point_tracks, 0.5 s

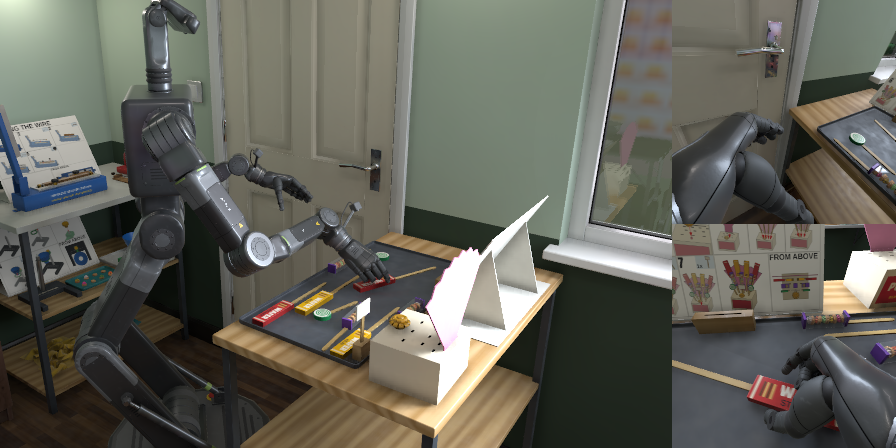R 125 146 1780, 48 65 59, 55 30 -78, 32, tips 15 14 125, 15 79 125, 6 43 74, -10 40 66, -21 39 59. L -132 -72 2046, 52 83 -19, -74 32 -60, 96, tips 15 12 123, 21 -106 124, 4 -106 125, -13 -107 122, -28 -104 102. Base. Camera 789, 2 -94 -35
0: (359.6, 247.9, 1.709)
1: (373.3, 270.8, 1.801)
2: (384.3, 277.5, 1.760)
3: (0.015, 0.014, 0.125)
4: (0.015, 0.079, 0.125)
5: (0.006, 0.043, 0.074)
6: (-0.010, 0.040, 0.066)
7: (-0.021, 0.039, 0.059)
10: (276.4, 171.1, 2.070)
11: (280.8, 206.3, 2.012)
12: (308.2, 195.8, 2.081)
13: (0.015, 0.012, 0.123)
14: (0.021, -0.106, 0.124)
15: (0.004, -0.106, 0.125)
16: (-0.013, -0.107, 0.122)
17: (-0.028, -0.104, 0.102)
base: (0.000, 0.000, 0.000)

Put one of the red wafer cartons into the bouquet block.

0: (361.1, 252.2, 1.718)
1: (374.6, 274.8, 1.809)
2: (385.6, 281.5, 1.769)
5: (0.006, 0.043, 0.075)
10: (276.5, 171.1, 2.070)
11: (280.8, 206.3, 2.012)
12: (308.2, 195.8, 2.081)
